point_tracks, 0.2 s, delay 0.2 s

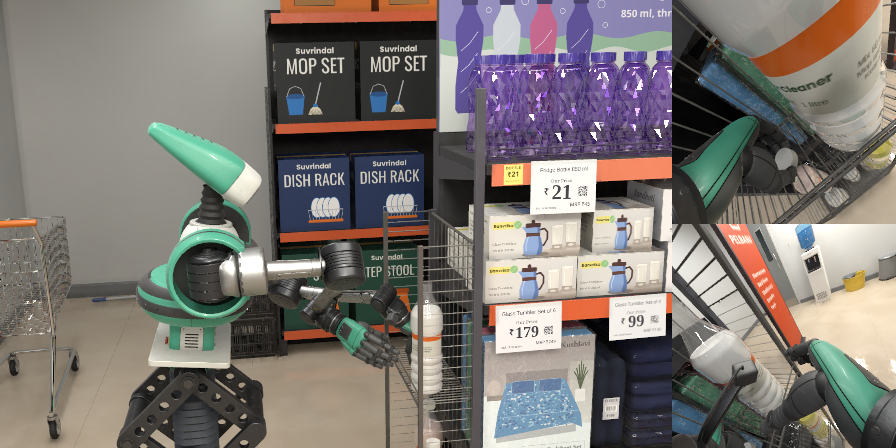R 138 311 1904, 90 39 21, 13 21 -97, 96, tips 15 -12 123, 21 106 124, 4 106 125, -13 107 122, -28 104 102. L 238 390 2031, 3 98 21, -100 2 4, 26, tips 16 -27 124, 21 -67 125, 3 -69 125, -12 -62 122, -27 -65 109. Camera 832, -2 -98 -21
0: (346.8, 327.6, 1.880)
1: (384.3, 336.2, 1.961)
2: (393.4, 353.1, 1.848)
3: (0.015, -0.012, 0.123)
4: (0.021, 0.106, 0.124)
5: (0.004, 0.106, 0.125)
6: (-0.013, 0.107, 0.122)
7: (-0.028, 0.104, 0.102)
10: (422.1, 324.1, 2.006)
11: (413.9, 366.0, 2.032)
12: (430.8, 365.8, 2.030)
13: (0.016, -0.027, 0.124)
14: (0.021, -0.067, 0.125)
15: (0.003, -0.069, 0.125)
16: (-0.012, -0.062, 0.122)
17: (-0.027, -0.065, 0.109)

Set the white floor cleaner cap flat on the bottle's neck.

0: (346.7, 327.6, 1.880)
1: (384.3, 336.2, 1.961)
2: (393.4, 353.1, 1.849)
10: (419.1, 315.4, 1.998)
11: (415.5, 357.4, 2.025)
12: (426.9, 356.7, 2.024)
13: (0.017, -0.049, 0.117)
14: (0.020, -0.052, 0.121)
15: (0.005, -0.058, 0.122)
17: (-0.027, -0.063, 0.109)
